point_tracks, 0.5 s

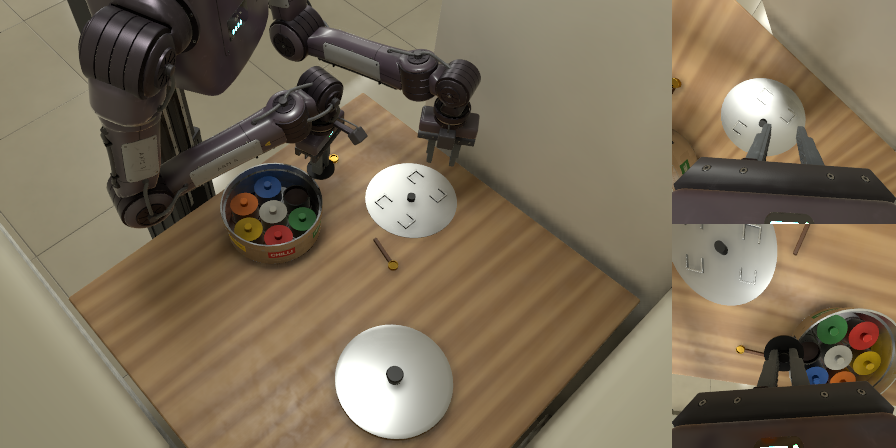R -32 -122 1321, -1 56 83, -51 71 -49, 14. L 218 -138 1335, -1 56 83, 98 18 -11, 36. Base. Camera 2016, 0 -55 -84
0: (319.1, 123.1, 1.221)
1: (323.8, 157.6, 1.329)
2: (315.0, 168.9, 1.312)
10: (449.2, 116.4, 1.235)
11: (453.7, 158.7, 1.332)
12: (426.9, 154.3, 1.338)
base: (0.000, 0.000, 0.000)

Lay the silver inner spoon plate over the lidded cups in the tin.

0: (313.3, 124.2, 1.216)
1: (317.4, 160.7, 1.321)
2: (312.3, 167.3, 1.312)
10: (444.5, 116.7, 1.229)
11: (449.8, 158.9, 1.326)
12: (423.0, 154.6, 1.333)
base: (-0.041, -0.034, -0.005)
